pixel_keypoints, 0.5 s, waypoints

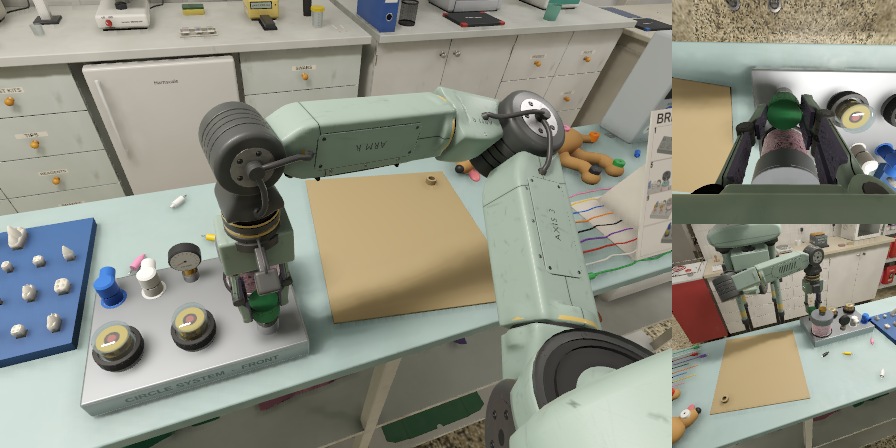R -102 105 522, -5 72 69, -94 20 -27, 41. Base. Camera 558, 5 -72 -69

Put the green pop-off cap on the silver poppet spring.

R420530516445608511410622516
